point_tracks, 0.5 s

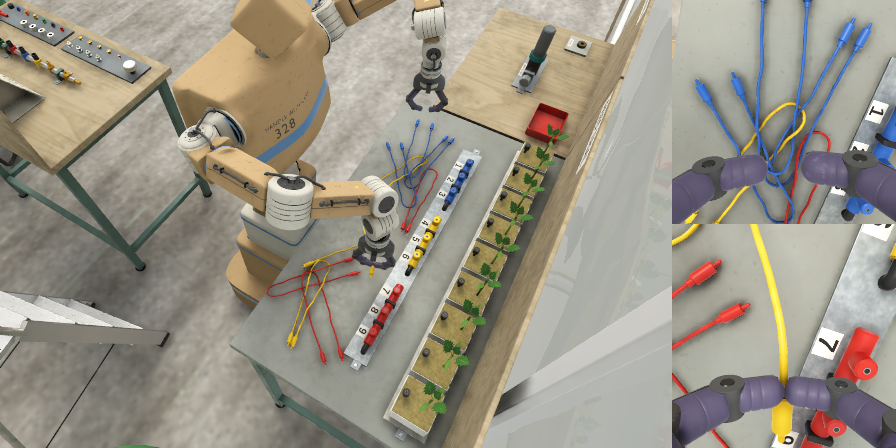R 102 114 1241, 0 52 85, 97 21 -13, 0, tips 0 -8 130, 0 8 132. L 283 -359 1441, 6 54 84, 98 12 -15, 18, tips 0 18 130, 0 -17 130. Base. Camera 2083, 0 -52 -85
0: (375.5, 243.4, 1.138)
1: (368.8, 263.9, 1.242)
2: (375.9, 265.5, 1.239)
3: (0.000, -0.008, 0.130)
4: (0.000, 0.008, 0.132)
10: (428.4, 79.6, 1.341)
11: (430.1, 110.6, 1.438)
12: (418.2, 109.6, 1.444)
13: (0.000, 0.018, 0.130)
14: (0.000, -0.017, 0.130)
base: (0.000, 0.000, 0.000)

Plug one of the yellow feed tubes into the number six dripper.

0: (374.5, 242.7, 1.138)
1: (367.9, 263.3, 1.241)
2: (375.0, 264.9, 1.238)
3: (0.000, 0.019, 0.104)
4: (0.000, -0.030, 0.090)
10: (427.4, 78.9, 1.340)
11: (429.3, 110.0, 1.438)
12: (417.2, 109.0, 1.444)
13: (0.000, 0.017, 0.130)
base: (0.021, 0.000, 0.002)
